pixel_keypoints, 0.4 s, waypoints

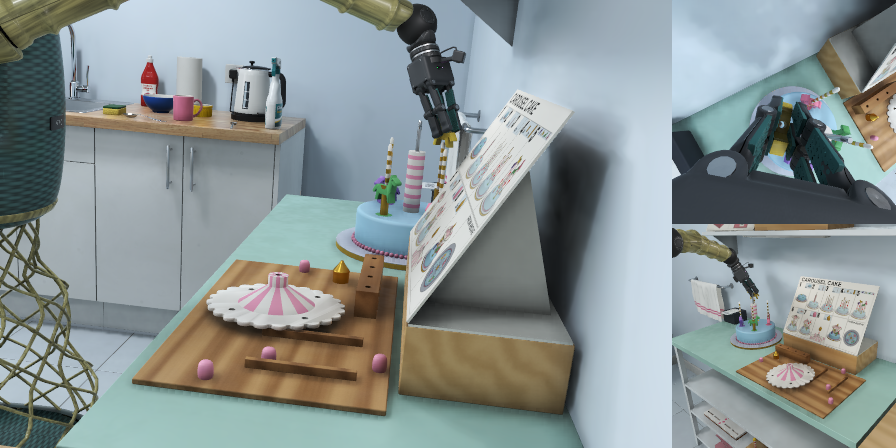R 228 -203 1429, 24 96 -16, -78 10 -61, 16. Base. Camera 1244, 8 -96 -25

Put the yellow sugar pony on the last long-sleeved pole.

R591307508608386505602386511 B500500500
